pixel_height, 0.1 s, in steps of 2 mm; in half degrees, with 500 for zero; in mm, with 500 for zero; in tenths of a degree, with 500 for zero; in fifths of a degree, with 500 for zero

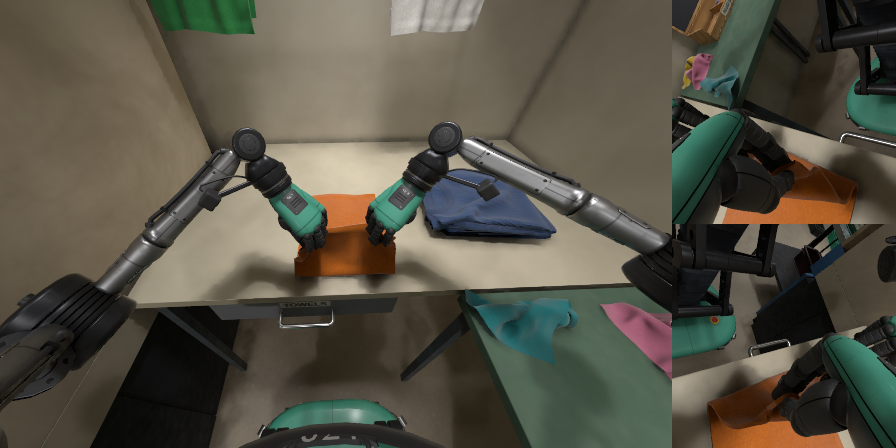R 115 379 318, -3 99 16, -75 9 -66, 0, tips 8 46 121, 18 52 125, 3 59 126, -13 51 122, -27 52 110. L -67 379 304, 2 99 16, -80 -8 59, 0, tips 14 -46 121, 17 -59 126, 3 -55 124, -12 -51 122, -27 -52 109. Base. Head -3 41. Camera 1344, 0 72 69, 100 0 0

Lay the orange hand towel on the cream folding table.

R384233477496500499500t511524488i502484492m502489495r502494498l500497499 L304237477496500501500t505477488i503523491m501506497r501505498l500501500 B500500500
